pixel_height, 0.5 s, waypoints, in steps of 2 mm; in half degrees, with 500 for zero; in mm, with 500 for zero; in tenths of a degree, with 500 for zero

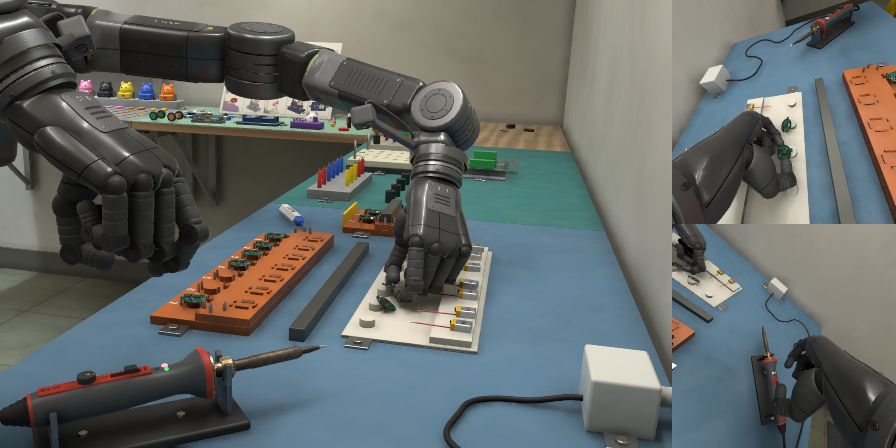R -145 175 509, 0 100 0, 97 0 -23, 15, tips 17 26 107, 18 68 108, 6 43 74, -10 40 66, -22 39 60. L 75 283 790, -31 95 6, -14 -11 98, 10, tips 17 -28 106, 18 -63 107, 7 -43 71, -10 -40 63, -21 -39 57. Base. Camera 1066, 1 25 97, 100 -3 0

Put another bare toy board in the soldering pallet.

R129277446500500500501t500500500i500500500m500500500r500500500l501500499 L372273404499502495490t500498499i500504499m500500495r500499496l500499497 B500500500
